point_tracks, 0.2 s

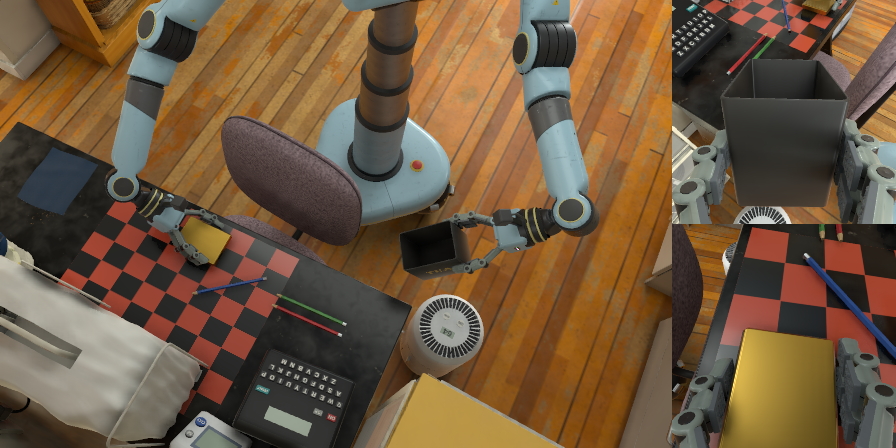R -283 44 1209, 70 55 45, -33 81 -48, 79. L 227 45 1038, -81 27 51, -7 -92 38, 77. Camera 1153, 0 -38 -93
0: (166.1, 212.9, 1.155)
1: (220.1, 224.9, 1.233)
2: (200.8, 261.0, 1.186)
10: (512.1, 230.2, 0.976)
11: (447.8, 223.4, 1.056)
12: (455.2, 270.0, 1.019)

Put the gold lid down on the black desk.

0: (167.9, 213.5, 1.161)
1: (222.7, 223.1, 1.244)
2: (200.4, 264.6, 1.187)
10: (512.3, 230.4, 0.975)
11: (448.3, 226.1, 1.053)
12: (454.8, 267.4, 1.021)
